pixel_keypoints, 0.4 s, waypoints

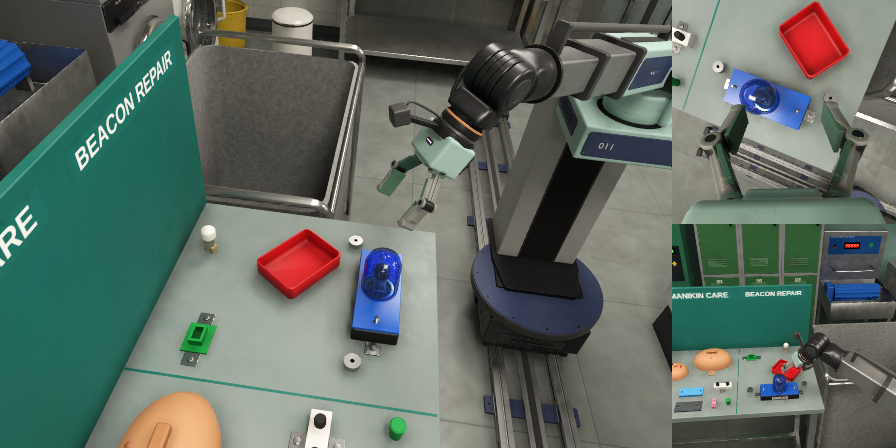R 90 -27 763, -56 73 39, -27 -61 75, 78. Camera 651, 6 -73 -68

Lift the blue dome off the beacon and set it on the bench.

R638459550588563510558499499
